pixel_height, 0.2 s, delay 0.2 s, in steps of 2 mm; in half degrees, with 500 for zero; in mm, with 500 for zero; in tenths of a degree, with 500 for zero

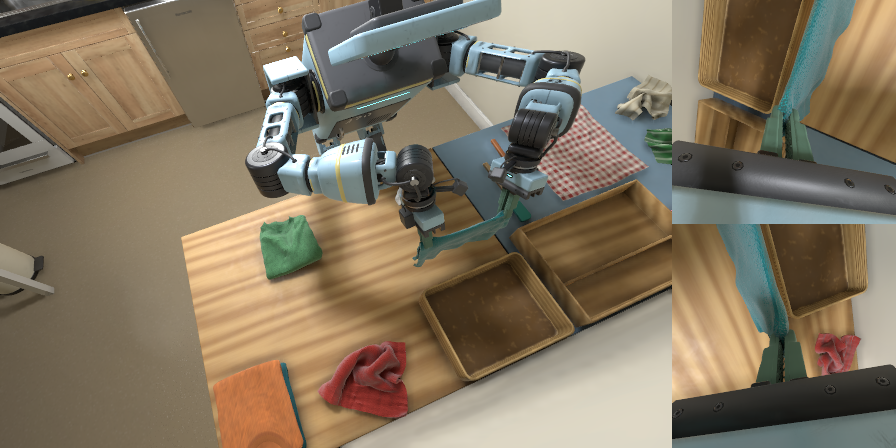R 177 685 314, 25 91 -32, 29 -39 -87, 4. L 376 685 388, 1 91 -41, -41 38 83, 6. Base. Camera 1704, -4 88 47, 100 5 0

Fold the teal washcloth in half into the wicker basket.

R443265507484502494496 L524233507484497494501 B500500500
